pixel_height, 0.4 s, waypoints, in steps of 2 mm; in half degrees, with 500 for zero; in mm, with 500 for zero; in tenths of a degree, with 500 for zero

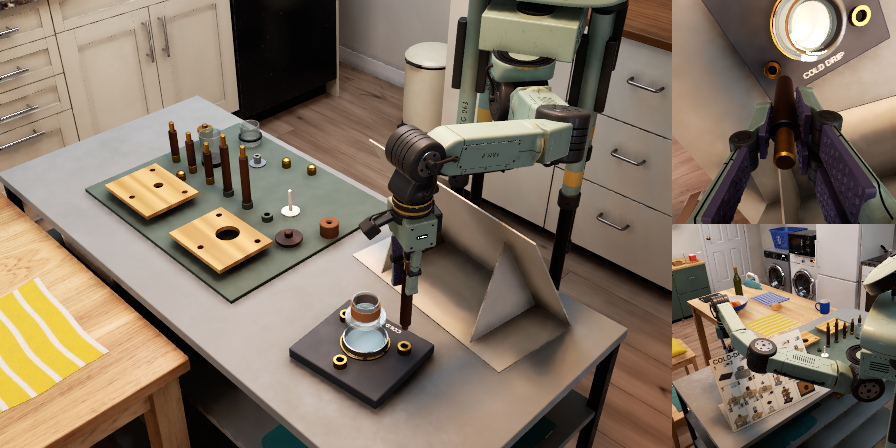R 113 851 1025, 0 100 2, -32 -1 95, 18. Base. Camera 1828, -1 58 81, 100 1 0

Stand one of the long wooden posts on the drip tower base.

R409285486498501500494 B500500500
